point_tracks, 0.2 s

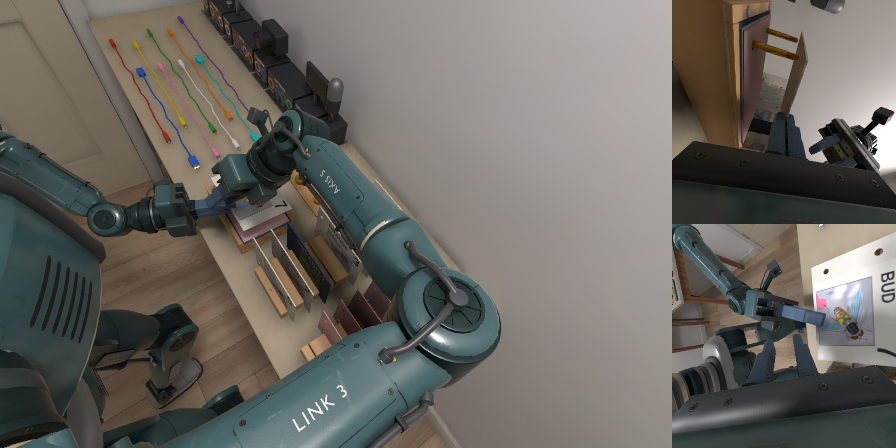R -198 -42 582, -72 38 58, 56 -16 81, 26. L -209 -38 663, 96 -15 23, 11 -55 -83, 1. Base. Camera 665, 14 -51 -85
0: (262.2, 165.9, 0.513)
1: (209.1, 200.2, 0.564)
2: (231.4, 197.6, 0.601)
10: (163.3, 212.4, 0.635)
11: (228.1, 200.8, 0.654)
12: (229.7, 207.1, 0.671)
base: (0.000, 0.000, 0.000)

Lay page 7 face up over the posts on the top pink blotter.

0: (287.5, 189.9, 0.505)
1: (225.6, 220.2, 0.545)
2: (245.5, 215.8, 0.585)
10: (162.7, 212.1, 0.642)
11: (226.9, 200.6, 0.661)
12: (228.4, 206.6, 0.677)
